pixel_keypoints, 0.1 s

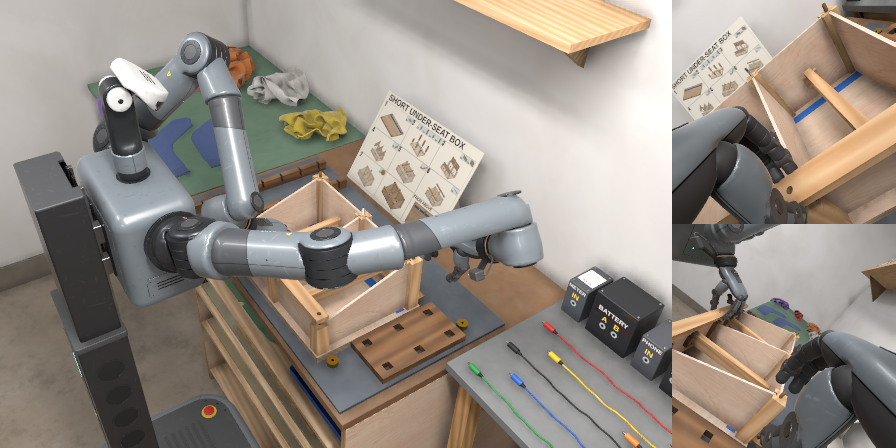R 219 85 1368, -21 60 77, -56 -72 40, 46, tips 17 16 123, 26 78 124, 6 78 125, -13 40 67. L -139 84 1571, 5 74 67, -81 43 -41, 28, tips 15 -14 124, 24 -58 126, 6 -59 126, -12 -33 68. Base. Camera 1196, 1 -78 -62

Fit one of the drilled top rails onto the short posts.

Rt500501500i500501501r500500500 L435496501436557503447547499t501489499i500504499m500506498r500500500 B500500500
